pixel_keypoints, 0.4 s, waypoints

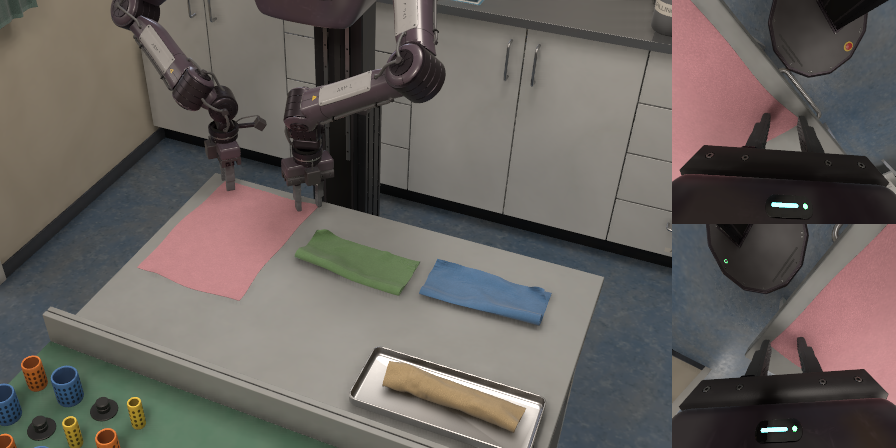R -260 -105 2098, 0 80 60, 35 56 -75, 37. L -64 -49 2023, 0 80 60, 94 -21 28, 38. Base. Camera 2069, -1 -78 -62

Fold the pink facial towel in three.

R388372499389428497394444501 L469404500479466499460472501 B500501500
